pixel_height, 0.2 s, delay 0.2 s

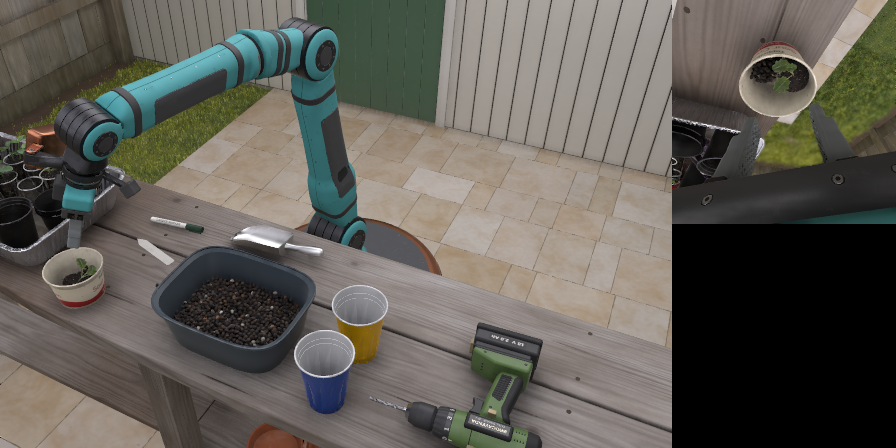R -496 753 935, -34 94 -2, 15 3 -99, 50. Camera 922, -1 62 78, 100 2 0

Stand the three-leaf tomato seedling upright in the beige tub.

R082247128488544508494
